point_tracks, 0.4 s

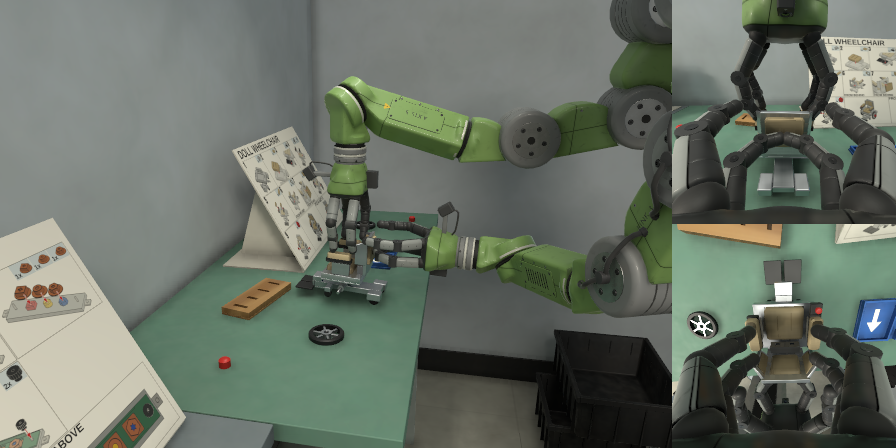R 24 28 1019, -1 95 30, 29 -29 91, 61, tips 19 -39 147, 18 38 147, -18 39 147, -18 -38 147. L 77 34 1004, -96 -11 27, 29 -28 92, 92, tips 18 54 146, 18 -54 147, -18 -5 139, -18 5 139. Base. Camera 1245, -1 -96 -29
0: (348.6, 176.1, 0.983)
1: (342.0, 244.7, 0.982)
2: (353.2, 231.4, 1.056)
3: (0.019, -0.039, 0.147)
4: (0.018, 0.038, 0.147)
5: (-0.018, 0.039, 0.147)
6: (-0.018, -0.038, 0.147)
10: (440.3, 249.1, 0.972)
11: (382.1, 232.2, 1.055)
12: (368.9, 250.5, 0.953)
13: (0.018, 0.054, 0.146)
14: (0.018, -0.054, 0.147)
15: (-0.018, -0.005, 0.139)
16: (-0.018, 0.005, 0.139)
base: (0.000, 0.000, 0.000)

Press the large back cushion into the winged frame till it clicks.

0: (345.0, 178.0, 0.984)
1: (339.3, 246.5, 0.983)
2: (350.9, 233.2, 1.057)
4: (0.018, 0.039, 0.147)
5: (-0.018, 0.038, 0.146)
6: (-0.018, -0.038, 0.146)
10: (442.9, 250.1, 0.971)
11: (384.3, 232.9, 1.054)
12: (371.5, 251.5, 0.951)
15: (-0.018, 0.014, 0.129)
16: (-0.018, -0.014, 0.129)
